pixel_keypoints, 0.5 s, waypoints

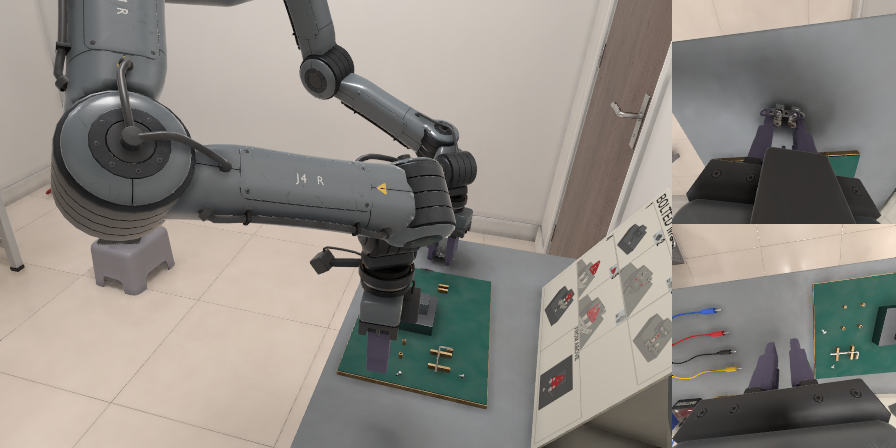R 59 183 714, -3 87 48, 22 -47 86, 20. L 233 71 1145, -4 87 49, 85 29 -45, 30. Base. Camera 629, 3 -87 -49

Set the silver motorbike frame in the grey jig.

R548590500 L613458476608533484601528475
